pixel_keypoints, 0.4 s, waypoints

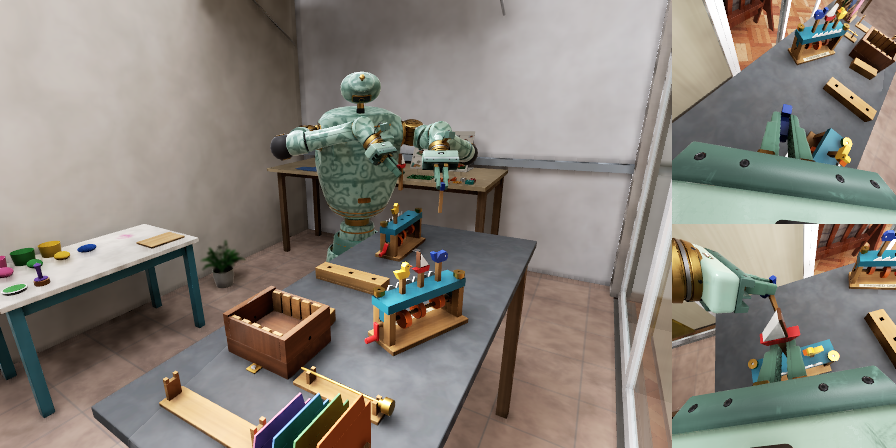R 210 -171 1271, 59 76 -27, -64 24 -73, 9. L 334 -123 1203, -6 88 -47, -100 -2 9, 11. Base. Camera 503, -4 -95 -31

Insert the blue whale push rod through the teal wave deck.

R539422515564459518561461523 L602395500601440499607440500 B500500500
